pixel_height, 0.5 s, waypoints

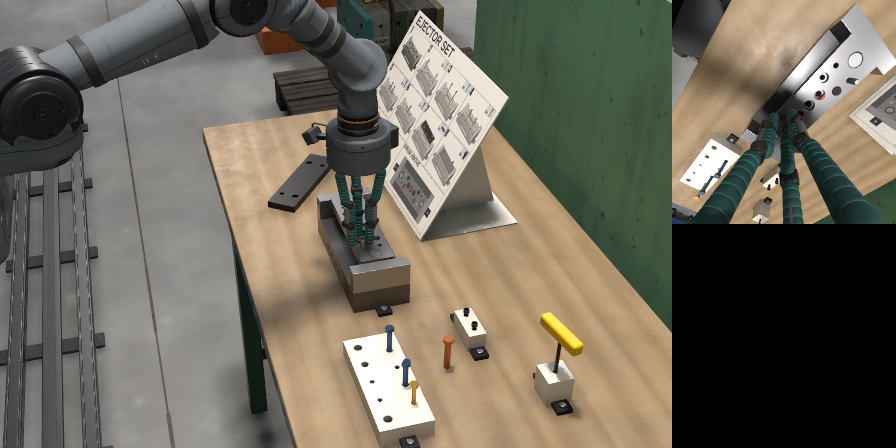R 19 867 1248, 0 100 0, -15 0 99, 18. Base. Camera 966, -1 56 83, 100 2 0

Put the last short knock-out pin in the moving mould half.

R361220133500502500508 B500499500
